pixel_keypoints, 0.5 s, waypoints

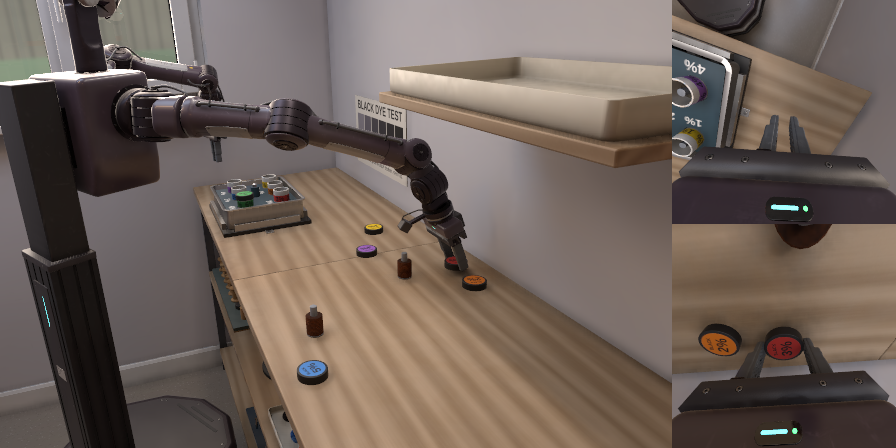R 287 86 1380, 37 83 41, -33 -30 90, 54. L -419 -233 2036, 6 94 33, -55 -25 80, 15. Base. Camera 587, -6 -94 -33

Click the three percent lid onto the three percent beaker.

R571453533593520540578509531 L377350500 B500500500
